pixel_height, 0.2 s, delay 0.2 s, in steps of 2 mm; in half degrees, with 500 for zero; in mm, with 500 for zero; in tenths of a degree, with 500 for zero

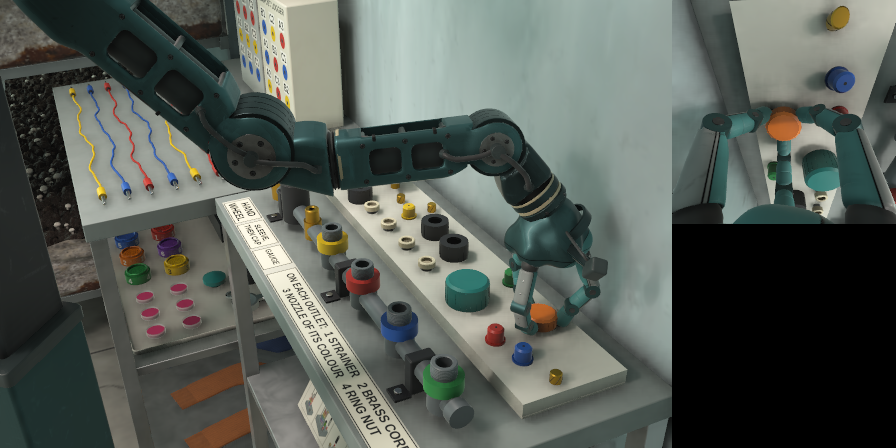R 227 572 776, 0 100 0, -98 0 19, 34, tips 0 -25 152, 21 12 151, -23 13 151. Base. Camera 1468, -2 48 87, 100 5 0

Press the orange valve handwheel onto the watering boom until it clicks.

R529291461500500500485t500522489i474485484m527484484 B500500500
